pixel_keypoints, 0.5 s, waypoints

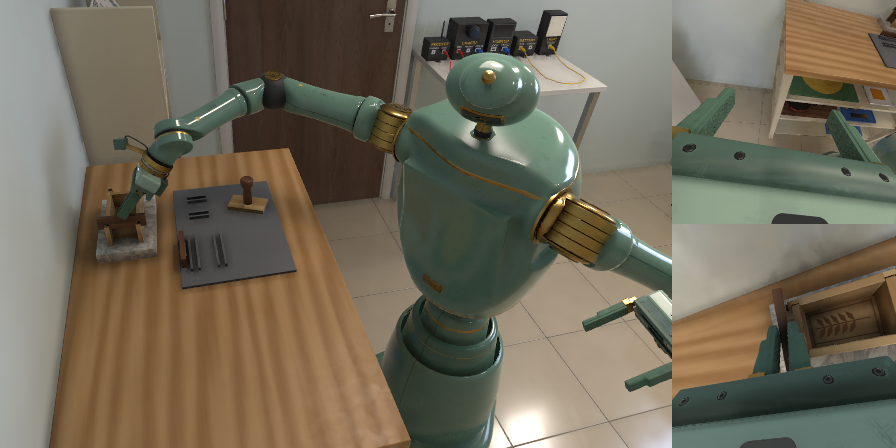R -480 -29 1220, -60 76 23, -26 -46 85, 11. L 440 205 861, -89 44 13, -18 -60 78, 110. Base. Camera 1728, 6 -78 -62

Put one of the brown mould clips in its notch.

R316421504289485508289479501 L844643500 B500500500
